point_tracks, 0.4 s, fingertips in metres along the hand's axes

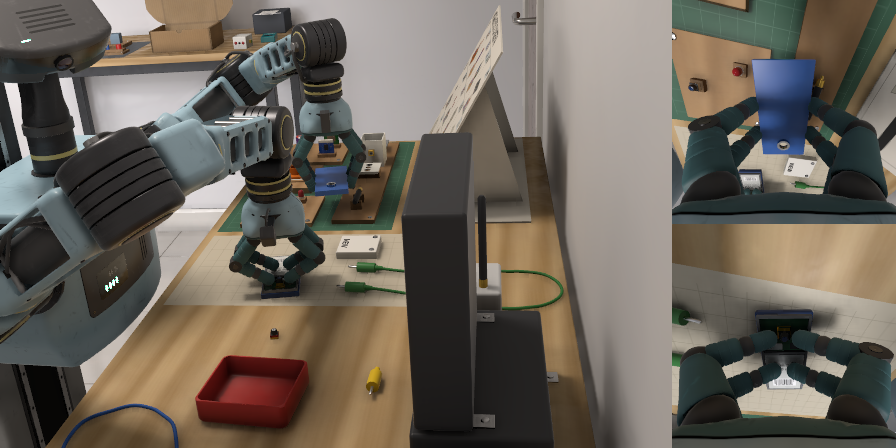R -75 80 1151, 9 89 45, -100 8 3, 12, tips 19 -14 109, 19 15 109, -19 10 108, -19 -10 108. L -7 -74 1355, 9 92 39, 100 -8 -2, 45, tips 19 30 130, 19 -31 131, -19 -31 131, -19 30 131. Base. Camera 517, -9 -92 -39
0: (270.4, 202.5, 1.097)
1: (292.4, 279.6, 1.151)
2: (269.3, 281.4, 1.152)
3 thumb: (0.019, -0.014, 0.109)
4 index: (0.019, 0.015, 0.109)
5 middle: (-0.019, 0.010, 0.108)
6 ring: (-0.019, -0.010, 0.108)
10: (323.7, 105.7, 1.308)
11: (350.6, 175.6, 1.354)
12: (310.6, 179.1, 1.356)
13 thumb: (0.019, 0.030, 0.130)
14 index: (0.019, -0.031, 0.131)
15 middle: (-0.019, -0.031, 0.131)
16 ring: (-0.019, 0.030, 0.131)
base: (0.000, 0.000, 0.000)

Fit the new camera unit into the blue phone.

0: (269.6, 198.1, 1.092)
1: (291.9, 275.4, 1.146)
2: (268.7, 277.3, 1.147)
4 index: (0.019, 0.014, 0.109)
5 middle: (-0.019, 0.014, 0.109)
6 ring: (-0.019, -0.014, 0.109)
10: (323.7, 105.7, 1.308)
11: (346.0, 176.0, 1.354)
12: (315.2, 178.7, 1.355)
13 thumb: (0.019, -0.006, 0.116)
14 index: (0.020, 0.023, 0.095)
15 middle: (-0.018, 0.022, 0.094)
16 ring: (-0.018, -0.023, 0.097)
